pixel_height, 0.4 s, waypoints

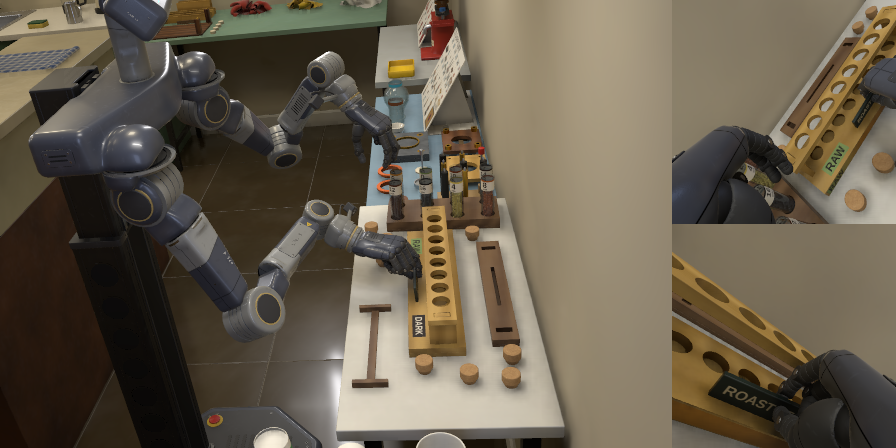R 58 890 1287, 42 89 -18, 84 -46 -29, 0, tips 18 54 119, 22 69 126, 5 33 84, -10 40 66, -21 39 59. L 11 710 1518, 0 100 0, -87 0 49, 48, tips 15 -15 124, 23 -78 125, 6 -78 125, -10 -40 66, -21 -39 60. Base. Camera 929, -6 50 87, 99 11 0

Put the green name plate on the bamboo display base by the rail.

R408277037504500500501t500503499i500494499m500500499r500500500l500500500 L374159219500500500501t500500500i500499500m500499500r500500500l501500499 B500500500
